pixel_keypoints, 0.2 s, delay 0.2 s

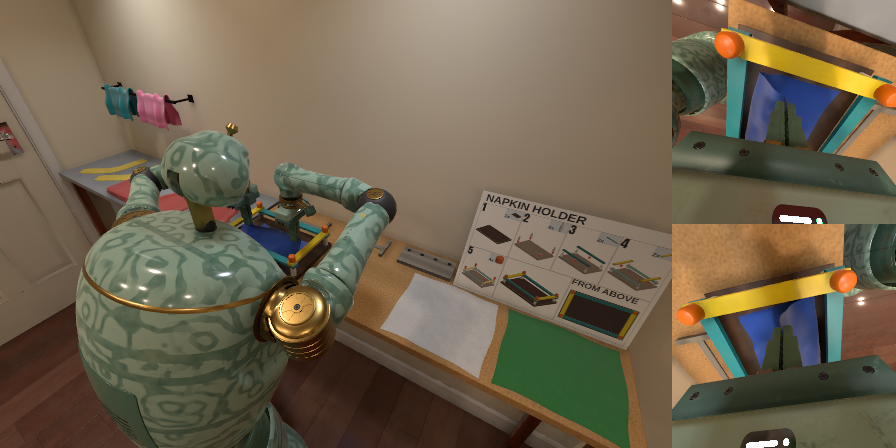R -132 41 973, 0 83 56, -51 48 -72, 2. L -308 -12 1062, 5 84 53, 48 -49 73, 2. Base. Camera 687, 0 -82 -57

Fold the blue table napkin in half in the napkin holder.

R459472524464515525459522519 L410449521417493516415496524
